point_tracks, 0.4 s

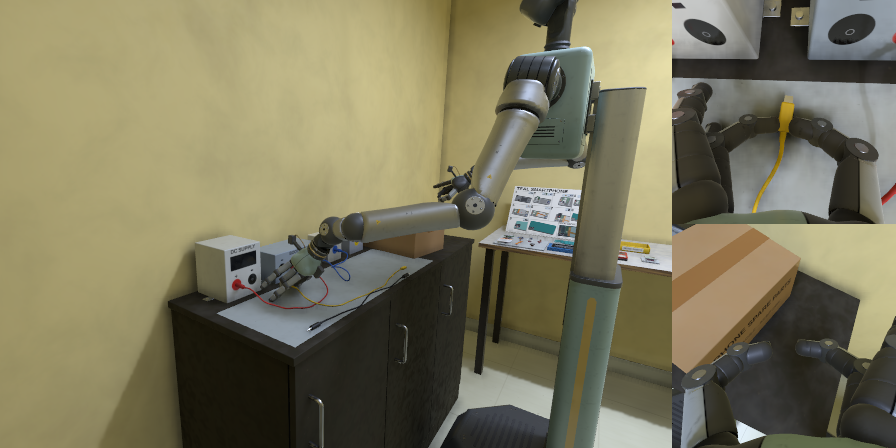R 461 -114 1634, -76 54 36, 15 -39 91, 21, tips 0 -20 129, 23 102 129, 0 18 131, -23 103 129. L -140 185 1062, -57 72 40, 57 0 82, 6, tips 0 13 129, 23 -77 145, 0 -11 130, -23 -77 145. Base. Camera 1270, 1 -98 -20
0: (460.7, 182.2, 1.591)
1: (437.7, 199.2, 1.616)
2: (436.7, 196.2, 1.653)
3: (0.000, -0.020, 0.129)
4: (0.023, 0.102, 0.129)
5: (0.000, 0.018, 0.131)
6: (-0.023, 0.103, 0.129)
10: (309.4, 258.4, 1.014)
11: (290.1, 285.5, 1.073)
12: (284.1, 286.8, 1.052)
13: (0.000, 0.013, 0.129)
14: (0.023, -0.077, 0.145)
15: (0.000, -0.011, 0.130)
16: (-0.023, -0.077, 0.145)
base: (0.000, 0.000, 0.000)

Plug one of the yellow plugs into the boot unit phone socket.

0: (461.0, 182.2, 1.591)
1: (437.9, 199.2, 1.615)
2: (436.9, 196.1, 1.653)
4: (0.023, 0.102, 0.130)
6: (-0.023, 0.102, 0.129)
10: (310.0, 261.0, 1.017)
11: (289.7, 288.0, 1.073)
12: (285.1, 288.9, 1.056)
13: (0.000, -0.002, 0.119)
14: (0.023, -0.076, 0.146)
15: (0.000, 0.012, 0.114)
16: (-0.023, -0.077, 0.146)
